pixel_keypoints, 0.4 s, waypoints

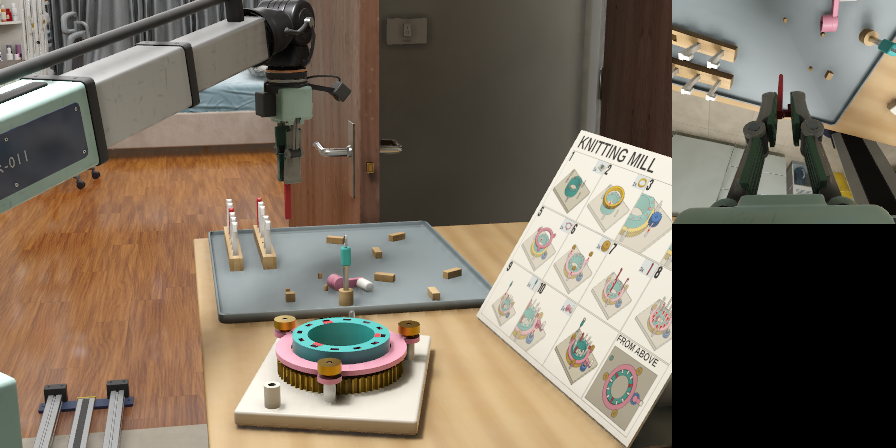R -73 -80 1533, 1 97 24, 49 21 -85, 12. Base. Camera 479, -1 -97 -24

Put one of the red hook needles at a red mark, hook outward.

R480322394477448392488451400 B500500500
